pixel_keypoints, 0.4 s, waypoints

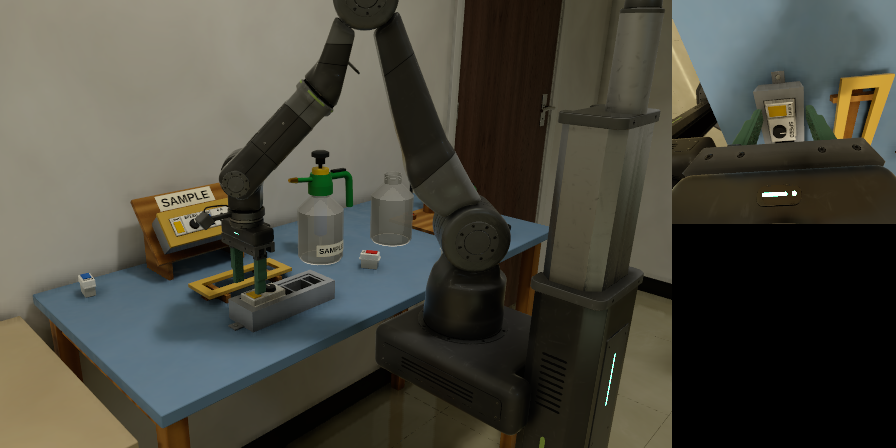R -171 113 1126, -1 95 32, -69 -24 68, 62. Base. Camera 548, 1 -95 -32

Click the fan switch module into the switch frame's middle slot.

R374461509386558506365541506
